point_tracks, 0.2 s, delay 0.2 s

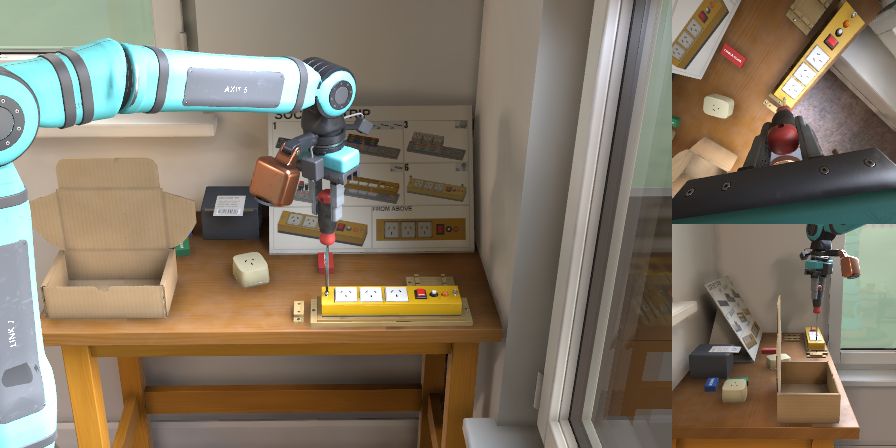R -16 -24 1546, 2 87 50, 80 29 -53, 31. Base. Camera 918, 0 -88 -47
0: (323.9, 145.5, 1.486)
1: (314.2, 204.9, 1.560)
2: (337.7, 213.1, 1.533)
base: (0.000, 0.000, 0.000)

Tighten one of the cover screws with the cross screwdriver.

0: (324.7, 140.6, 1.482)
1: (314.4, 202.6, 1.548)
2: (337.2, 206.3, 1.536)
